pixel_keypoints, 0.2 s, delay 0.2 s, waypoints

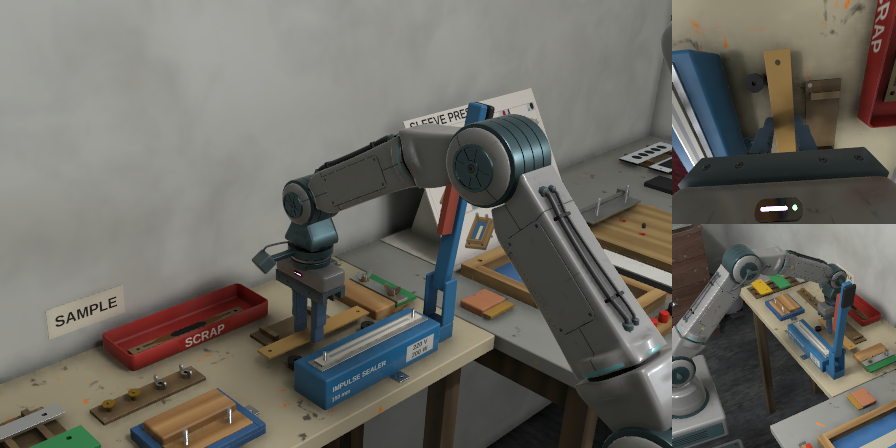R -43 167 1349, -3 91 40, -69 -31 66, 29. Camera 727, 3 -92 -40

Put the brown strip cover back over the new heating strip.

R473544496476649504468642490
